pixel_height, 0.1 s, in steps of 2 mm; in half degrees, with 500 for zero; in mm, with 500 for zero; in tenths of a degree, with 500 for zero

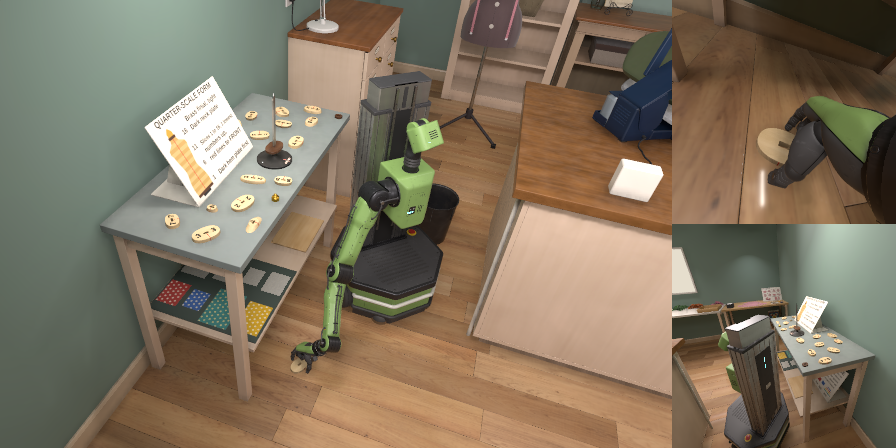R -38 1797 1225, -16 97 -18, -73 1 69, 49, tips 13 4 124, 15 93 126, 6 43 75, -10 40 66. Base. Camera 1811, 4 64 77, 100 -6 0

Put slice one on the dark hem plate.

R299363006502500500503t503496501m500500500r500500500 B500500500
